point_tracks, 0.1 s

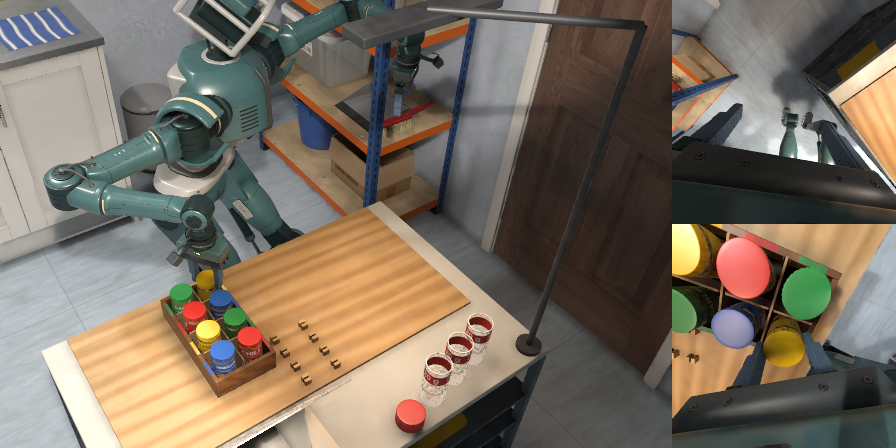R -304 131 1608, -3 75 66, -93 -27 26, 51. L 194 -354 1965, -4 74 67, -33 62 -71, 110. Base. Camera 1292, 4 -74 -67
0: (201.1, 241.2, 1.529)
1: (219.4, 282.7, 1.599)
2: (193.1, 274.1, 1.617)
10: (406.4, 62.7, 1.885)
11: (396.0, 111.5, 1.919)
12: (407.8, 89.4, 2.011)
base: (0.000, 0.000, 0.000)

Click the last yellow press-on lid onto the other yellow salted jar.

0: (201.3, 243.6, 1.533)
1: (217.4, 284.4, 1.605)
2: (195.3, 277.1, 1.620)
10: (406.5, 62.7, 1.885)
11: (396.0, 111.5, 1.919)
12: (407.8, 89.4, 2.011)
